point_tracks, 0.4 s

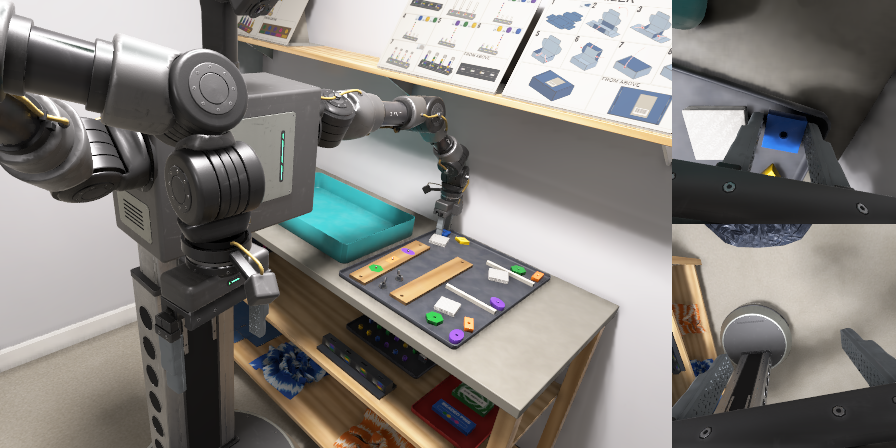R -134 146 547, -9 89 44, -58 31 -75, 110. L 369 22 1641, -9 89 44, 65 -28 71, 42. Base. Camera 733, 9 -89 -44
0: (216.6, 259.9, 0.494)
1: (258.8, 322.8, 0.596)
2: (171.7, 381.1, 0.499)
10: (448.8, 197.7, 1.588)
11: (446.2, 226.9, 1.663)
12: (437.5, 232.1, 1.619)
base: (0.000, 0.000, 0.000)

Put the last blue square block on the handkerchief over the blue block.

0: (216.6, 260.0, 0.494)
1: (258.8, 322.9, 0.596)
2: (171.7, 381.3, 0.499)
10: (448.7, 197.7, 1.588)
11: (445.4, 227.4, 1.659)
12: (438.4, 231.7, 1.624)
